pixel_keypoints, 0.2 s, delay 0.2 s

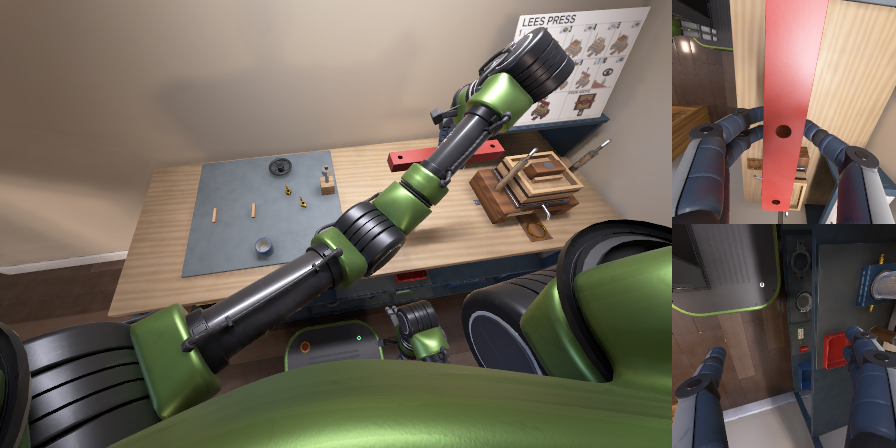R 196 355 744, -4 27 96, -15 -95 26, 126, tips 0 -75 146, 12 74 147, -12 74 147. L 271 -173 560, 0 50 87, -16 -86 49, 33, tips 0 25 144, 12 -25 146, -12 -25 146. Base. Head -9 60. Camera 1526, 0 -50 -87

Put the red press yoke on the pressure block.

R571673499563697499554625499t500500500i500500500m500500500 L634324493606385488612402501t500470487i500526490m500526490 B500386499
